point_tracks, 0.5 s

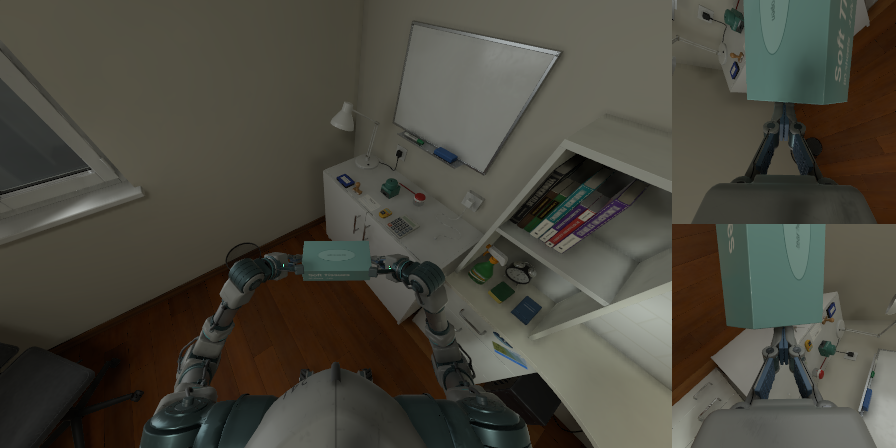R 133 122 758, -43 -7 90, -2 -100 -8, 0. L -129 118 765, 45 -6 89, -2 100 7, 0. Base. Head 0 50. Camera 1028, 0 -64 -77
0: (398.7, 267.7, 0.650)
1: (374.4, 261.8, 0.759)
2: (374.3, 256.0, 0.758)
10: (272.7, 265.6, 0.658)
11: (297.1, 260.5, 0.765)
12: (297.1, 254.7, 0.764)
base: (0.000, 0.000, 0.000)
head: (-0.002, 0.872)

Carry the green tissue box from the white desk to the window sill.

0: (397.9, 267.8, 0.650)
1: (373.5, 262.0, 0.759)
2: (373.4, 256.2, 0.757)
10: (272.9, 265.8, 0.657)
11: (297.5, 260.7, 0.765)
12: (297.5, 254.9, 0.763)
base: (0.086, 0.125, 0.094)
head: (0.001, 0.872)
